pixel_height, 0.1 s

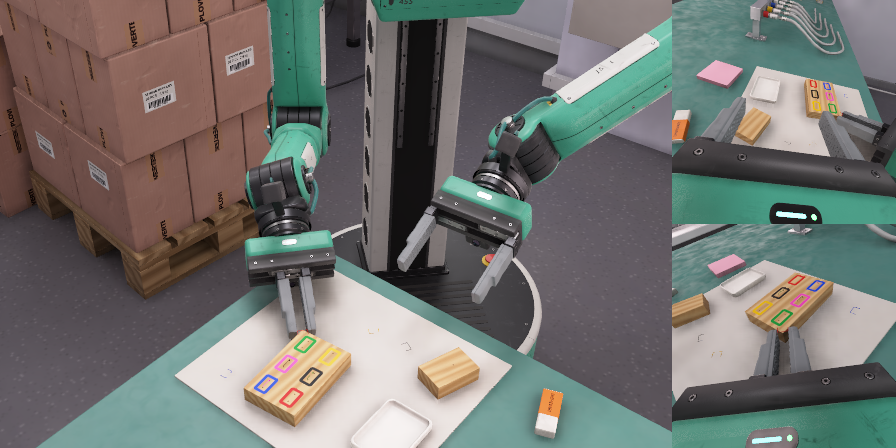R -45 733 761, 17 36 -92, -98 0 -18, 12. L 122 644 754, -54 34 -77, -82 0 58, 88. Camera 751, 0 60 80, 100 0 0

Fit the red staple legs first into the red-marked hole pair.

R300324019500500500498 L441273107
